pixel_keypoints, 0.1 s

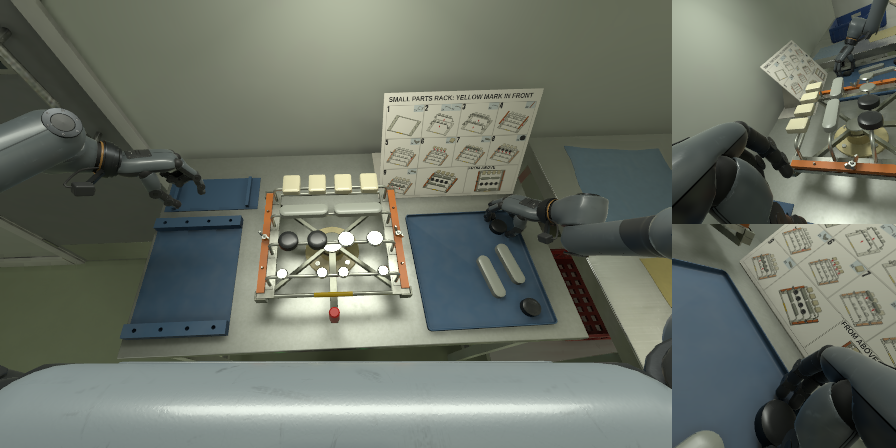R 470 2 851, 0 50 87, -55 -73 42, 49, tips 17 13 124, 26 79 125, 6 78 124, -13 40 67. L -323 -64 640, 23 58 78, -76 61 -23, 24, tips 17 -18 124, 26 -74 125, 6 -44 75, -13 -40 66. Base. Head 0 60. Camera 753, 0 -50 -87

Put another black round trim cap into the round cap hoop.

R683465503667510507654492498t500504500i500495500m500495500r500500500 L311391501t500501500i500500500m500500500r500499500 B500500500 E500500
